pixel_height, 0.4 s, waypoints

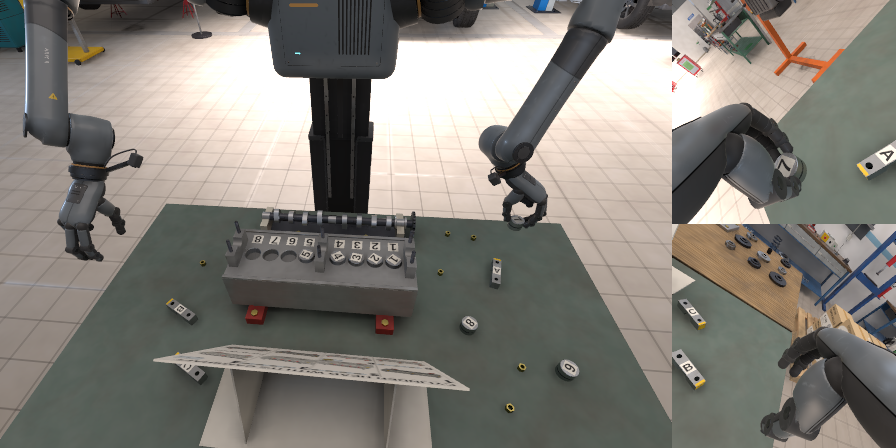R -500 519 493, 0 100 -1, -26 -1 -97, 61, tips 16 8 124, 27 85 125, 6 85 125, -13 40 66. L 460 599 634, 0 100 0, -94 0 34, 28, tips 17 -24 123, 26 -69 125, 6 -69 124, -14 -43 56. Base. Camera 704, -1 69 72, 100 2 0

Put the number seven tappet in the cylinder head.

R106241185500500500501t500500500i500500500m500500500r500500499 L480215137500526500485t501489498i500506499m500506498r500501500
